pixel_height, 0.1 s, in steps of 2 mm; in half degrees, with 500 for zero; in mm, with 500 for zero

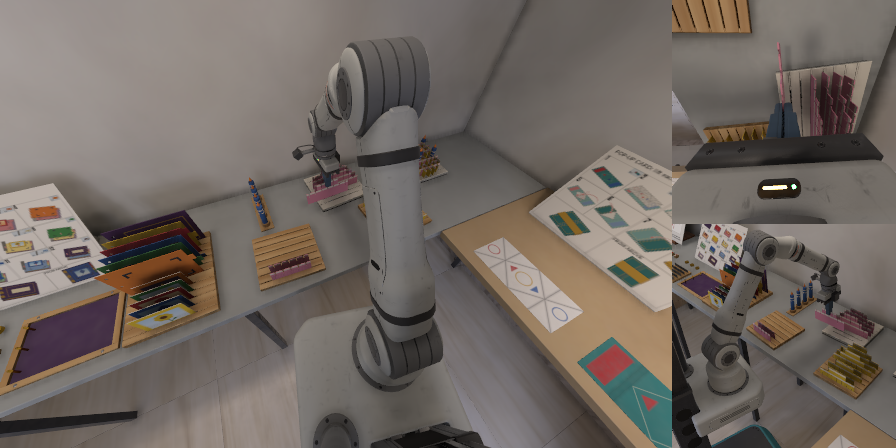R -31 547 605, 2 100 1, -43 0 90, 1. Camera 1482, 0 79 61, 100 0 0

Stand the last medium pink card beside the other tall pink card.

R335174465501498499499
